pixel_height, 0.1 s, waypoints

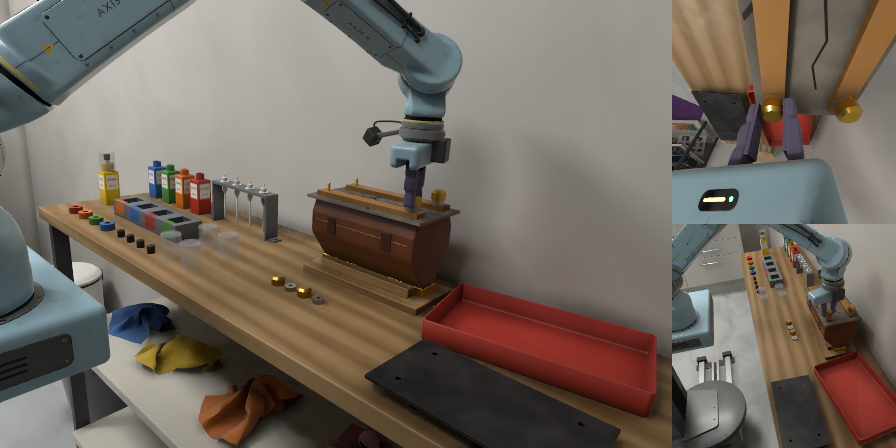R 135 163 736, 0 100 0, 46 0 89, 23. Base. Camera 350, 1 28 96, 100 -5 0

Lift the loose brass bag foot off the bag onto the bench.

R408194188500391500477 B500500500
